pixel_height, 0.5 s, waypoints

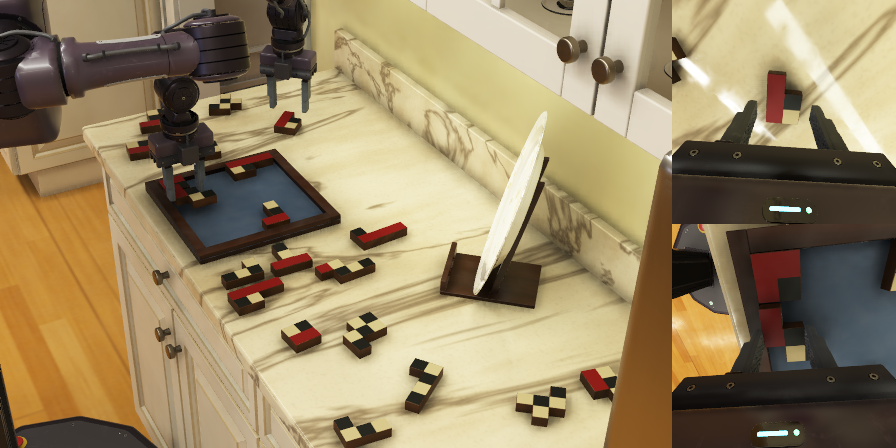R -278 1048 1688, 0 100 0, 88 0 47, 46. L -97 1041 2024, 0 100 0, 96 0 -28, 61. Base. Camera 1096, 0 55 83, 100 0 0

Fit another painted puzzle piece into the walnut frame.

R184194037500500500489 L288103055 B500500500
